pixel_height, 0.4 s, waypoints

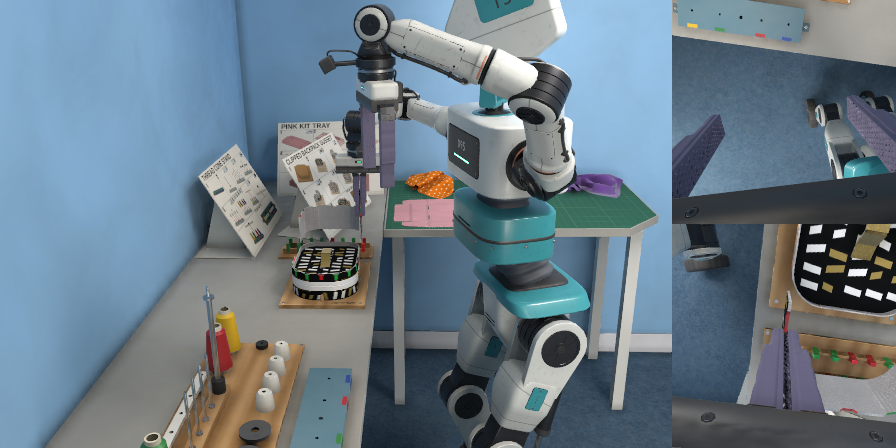R 44 622 1845, 0 100 -1, -99 0 10, 3. L 63 327 1197, 0 100 0, -18 0 98, 128. Base. Camera 790, -1 34 94, 100 4 0

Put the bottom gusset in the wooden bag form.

R357228148501500500497 L377170463 B500500500
